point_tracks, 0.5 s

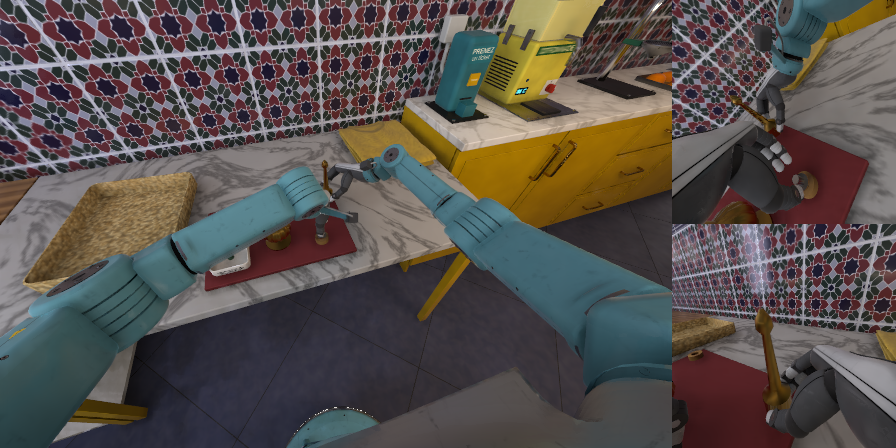R -25 -91 711, -62 71 34, -46 -68 57, 29, tips 13 24 124, 21 68 125, 3 69 125. L -35 3 604, 0 66 75, -5 75 -66, 32, tips 15 -23 124, 21 -71 125, 4 -70 125. Base. Camera 1327, 0 -66 -75
0: (352.6, 160.5, 0.671)
1: (330.2, 197.6, 0.697)
2: (323.0, 187.6, 0.725)
3: (0.013, 0.024, 0.124)
4: (0.021, 0.068, 0.125)
5: (0.003, 0.069, 0.125)
10: (318.7, 187.5, 0.514)
11: (320.1, 232.2, 0.586)
12: (321.9, 216.7, 0.621)
13: (0.015, -0.023, 0.124)
14: (0.021, -0.071, 0.125)
15: (0.004, -0.070, 0.125)
base: (0.000, 0.000, 0.000)

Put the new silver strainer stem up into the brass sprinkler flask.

0: (352.6, 160.4, 0.671)
1: (329.1, 195.9, 0.701)
2: (324.1, 189.0, 0.721)
3: (0.018, 0.058, 0.112)
4: (0.020, 0.045, 0.117)
5: (0.004, 0.056, 0.120)
10: (319.2, 194.9, 0.533)
11: (320.6, 235.9, 0.608)
12: (322.1, 223.3, 0.637)
13: (0.016, -0.030, 0.123)
14: (0.021, -0.065, 0.125)
15: (0.004, -0.067, 0.125)
